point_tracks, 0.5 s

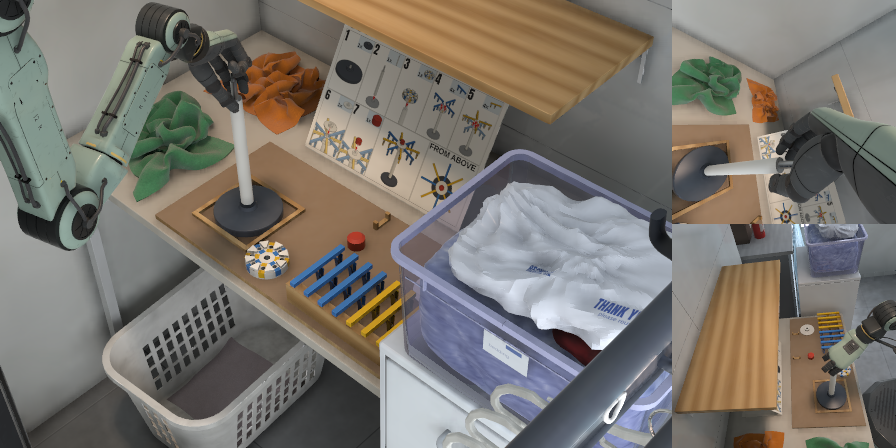R -186 -235 1936, 43 69 58, 9 -67 73, 32, tips 19 30 149, 31 82 150, 8 81 150, -14 49 80. Camera 1437, -3 -73 -68
0: (199.8, 42.1, 1.866)
1: (230.8, 102.4, 1.917)
2: (235.2, 85.8, 1.955)
3: (0.019, 0.030, 0.149)
4: (0.031, 0.082, 0.150)
5: (0.008, 0.081, 0.150)
6: (-0.014, 0.049, 0.080)

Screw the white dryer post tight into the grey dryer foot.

0: (217.7, 41.8, 1.851)
1: (239.9, 101.5, 1.919)
2: (228.2, 87.3, 1.954)
3: (0.019, 0.030, 0.150)
4: (0.031, 0.081, 0.150)
